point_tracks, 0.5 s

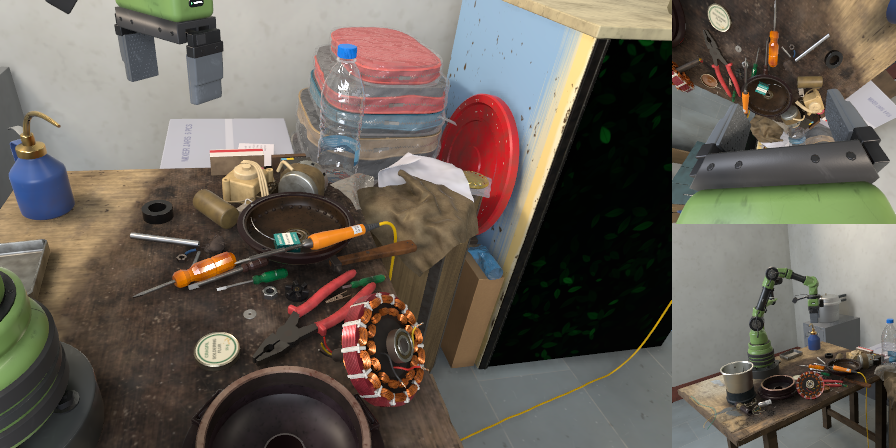R -184 -164 546, -8 83 56, -83 -36 42, 94. Camera 455, 7 -83 -56
0: (157.9, -43.4, 0.479)
1: (207.9, 89.7, 0.522)
2: (138.3, 65.9, 0.571)

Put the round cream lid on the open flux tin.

0: (168.5, -13.3, 0.482)
1: (208.5, 113.6, 0.529)
2: (145.6, 96.5, 0.557)
